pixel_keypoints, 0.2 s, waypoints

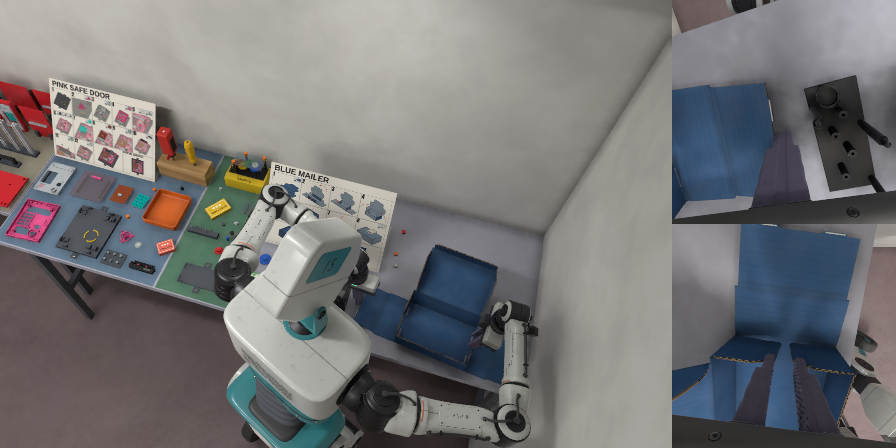R 423 353 1707, -20 45 87, -42 76 -49, 24. L 76 251 1833, 7 57 82, -91 -30 28, 0. Base. Camera 1696, 2 -54 -84

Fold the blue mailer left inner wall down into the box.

R653657506638663507634685504 L521583494522610492528613491 B500500500
